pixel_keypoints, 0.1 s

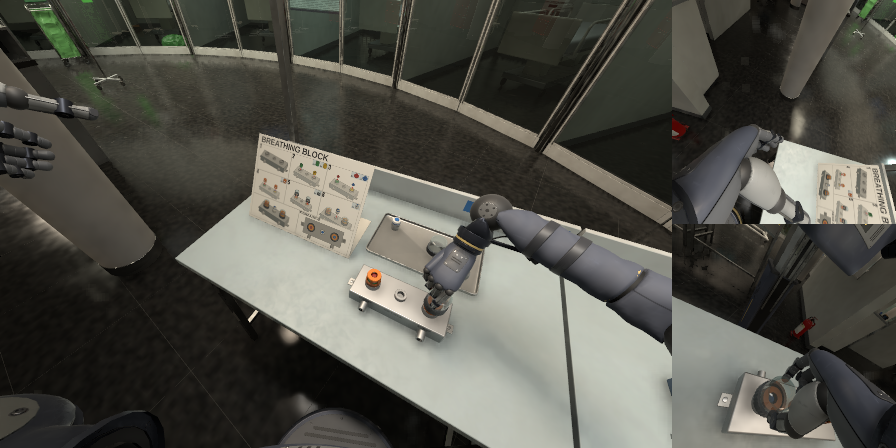R 245 171 576, 0 68 73, -72 51 -47, 29, tips 15 16 124, 15 76 125, 6 45 62, -10 43 56, -22 41 51. L -364 -123 324, 35 -4 94, 90 -25 -35, 96, tips 15 12 123, 21 -106 124, 4 -106 125, -13 -107 122, -28 -104 102. Base. Camera 661, 0 -68 -73

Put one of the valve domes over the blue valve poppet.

R620567507606601500598615512t501512499i501487498m500499500r500500500l500500500 L093295499 B500500500
